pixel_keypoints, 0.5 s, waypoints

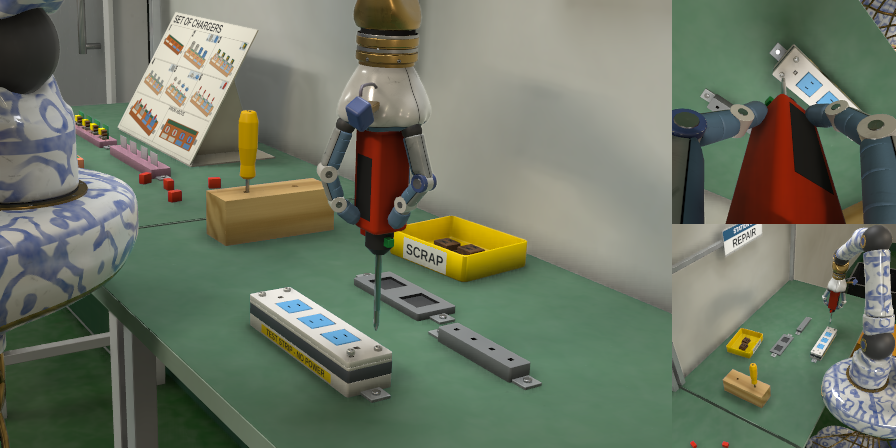R 44 -12 1008, -3 96 29, -68 -24 70, 37, tips 0 -23 143, 19 18 145, -29 1 144. Base. Camera 467, 3 -96 -28

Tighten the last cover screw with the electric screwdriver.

R526311487532497490510481485t500522488i469478476m540492477 B500500500
